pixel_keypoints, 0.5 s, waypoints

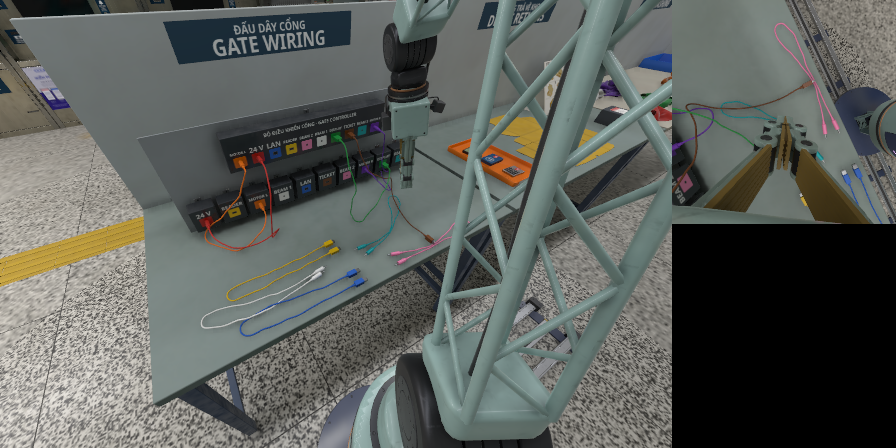R 207 -127 750, 18 71 69, -7 70 -71, 0. Base. Head -29 44. Camera 630, 0 -71 -70

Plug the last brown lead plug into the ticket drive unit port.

R585410522583463506581467510 B500500500
